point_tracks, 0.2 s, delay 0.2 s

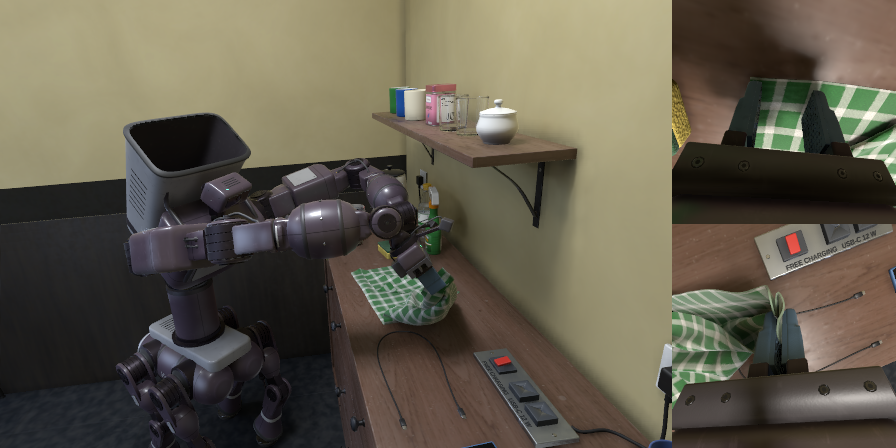R 213 131 940, 62 78 4, -12 14 -98, 3. L 252 124 1428, 27 89 36, 23 31 -92, 41. Camera 1509, -6 -94 -33
0: (399.8, 240.4, 0.936)
1: (433.8, 282.5, 0.951)
2: (434.9, 285.5, 0.929)
10: (404.6, 228.2, 1.384)
11: (416.0, 264.6, 1.400)
12: (408.7, 257.4, 1.456)

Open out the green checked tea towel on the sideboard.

0: (400.0, 240.5, 0.936)
1: (434.0, 282.9, 0.950)
2: (435.0, 285.5, 0.930)
10: (404.5, 231.3, 1.388)
11: (415.3, 266.9, 1.408)
12: (409.2, 260.8, 1.454)
